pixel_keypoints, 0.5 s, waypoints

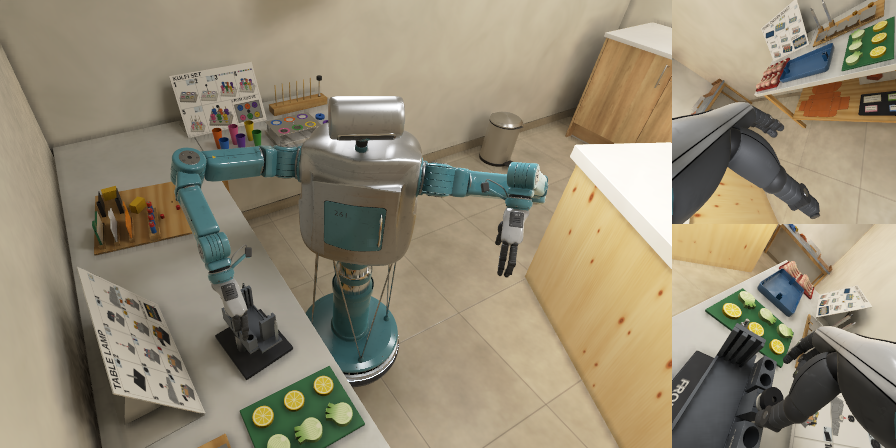R -254 265 1157, -3 75 66, 42 61 -68, 52, tips 14 0 124, 15 91 125, 6 44 74. L 444 87 1177, -3 75 66, 18 -64 74, 96, tips 15 12 123, 21 -106 124, 4 -106 125. Base. Camera 1129, 3 -75 -66

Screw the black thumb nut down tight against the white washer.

R402616480405646480412675484t501505501i500500500m500500499 L675496500 B500499500
